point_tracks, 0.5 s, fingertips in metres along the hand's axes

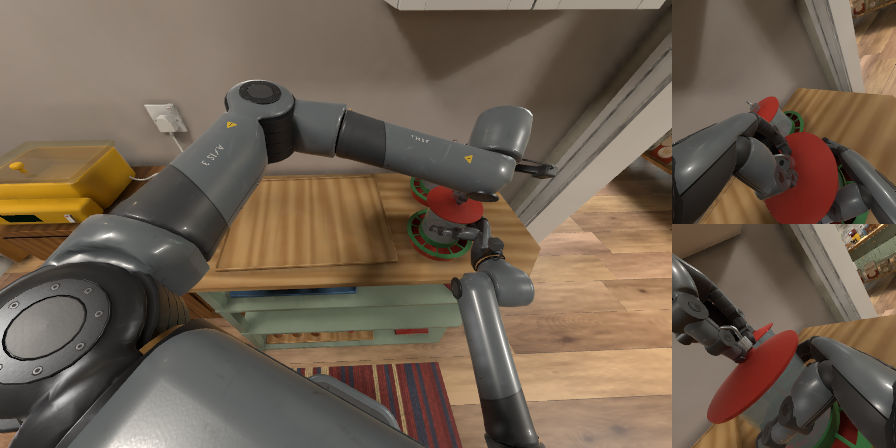R 306 -15 619, -58 -42 70, 80 -45 39, 96, tips 17 -14 121, 29 107 123, 6 101 125, -17 100 122. L 303 -72 551, 0 66 75, -39 69 -61, 21, tips 18 -29 123, 25 -65 124, 6 -67 124, -13 -40 60. Base. Head 25 49. Camera 1312, 0 -65 -76
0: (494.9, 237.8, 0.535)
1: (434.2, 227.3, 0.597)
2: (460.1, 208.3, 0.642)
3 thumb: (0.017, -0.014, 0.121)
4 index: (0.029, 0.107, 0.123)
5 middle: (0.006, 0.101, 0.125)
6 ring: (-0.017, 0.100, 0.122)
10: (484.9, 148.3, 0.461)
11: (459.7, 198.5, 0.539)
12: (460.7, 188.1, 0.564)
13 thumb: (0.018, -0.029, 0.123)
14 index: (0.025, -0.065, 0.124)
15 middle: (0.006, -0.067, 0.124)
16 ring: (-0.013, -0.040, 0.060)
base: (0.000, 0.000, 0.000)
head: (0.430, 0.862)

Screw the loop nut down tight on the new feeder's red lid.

0: (494.3, 238.6, 0.538)
1: (435.0, 227.2, 0.601)
2: (458.8, 209.8, 0.643)
3 thumb: (0.013, -0.001, 0.123)
4 index: (0.029, 0.088, 0.128)
5 middle: (0.006, 0.095, 0.125)
6 ring: (-0.017, 0.095, 0.123)
10: (484.1, 147.5, 0.461)
11: (454.6, 193.1, 0.550)
12: (464.5, 191.9, 0.552)
13 thumb: (0.016, -0.042, 0.119)
14 index: (0.025, -0.060, 0.122)
15 middle: (0.006, -0.061, 0.122)
16 ring: (-0.013, -0.042, 0.057)
